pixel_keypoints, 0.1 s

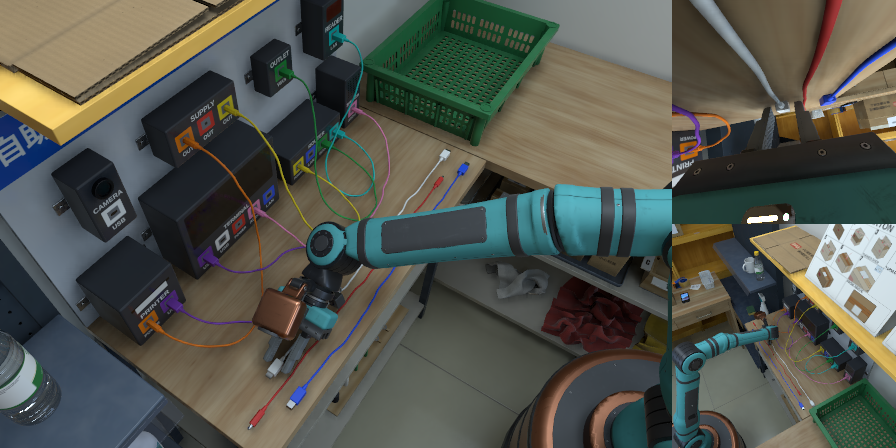R -102 243 945, -45 89 4, 83 44 -35, 30. Camera 906, 0 -63 -78

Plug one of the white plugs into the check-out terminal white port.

R473613502439697497447706508
